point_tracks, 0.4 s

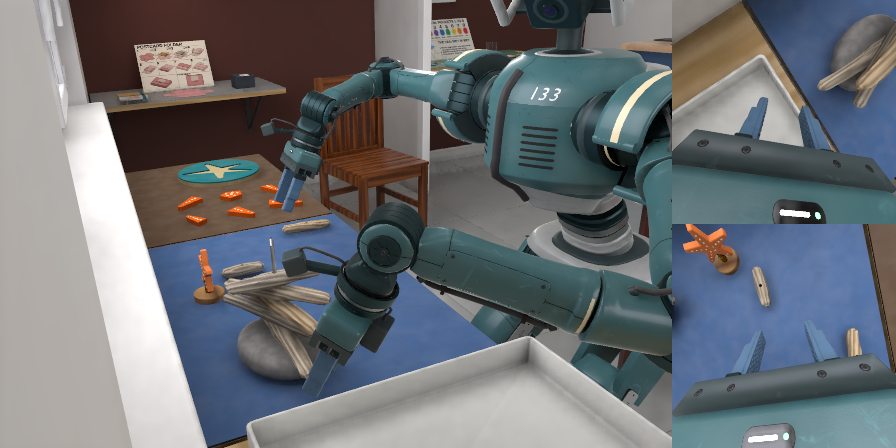R -110 -48 1240, -36 91 20, -34 -33 88, 56. L -16 180 708, -35 80 49, 38 -35 85, 44. Base. Camera 538, -5 -93 -37
0: (303.1, 147.7, 1.216)
1: (288.0, 205.6, 1.206)
2: (278.8, 195.3, 1.273)
10: (358.8, 298.8, 0.650)
11: (332.0, 356.5, 0.736)
12: (310.8, 386.7, 0.681)
base: (0.000, 0.000, 0.000)

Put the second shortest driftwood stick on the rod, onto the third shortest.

0: (317.3, 148.8, 1.306)
1: (303.1, 202.8, 1.298)
2: (294.4, 192.9, 1.365)
10: (358.7, 298.7, 0.650)
11: (332.0, 356.5, 0.736)
12: (310.8, 386.7, 0.681)
